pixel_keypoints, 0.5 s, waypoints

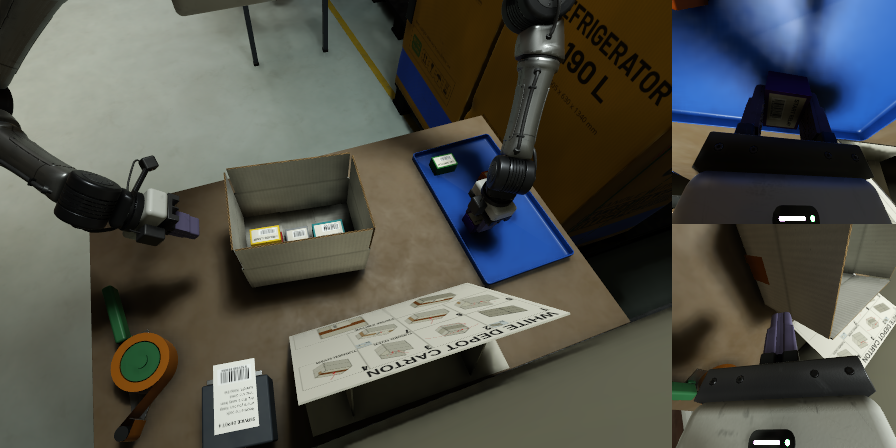R -275 7 703, 64 26 72, 74 -45 -50, 0. L 352 -16 907, -2 49 87, 33 83 -45, 42. Base. Camera 808, 2 -49 -87

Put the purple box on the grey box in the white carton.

R289478500353507500358500500 L670413397652476411641449408 B500500500
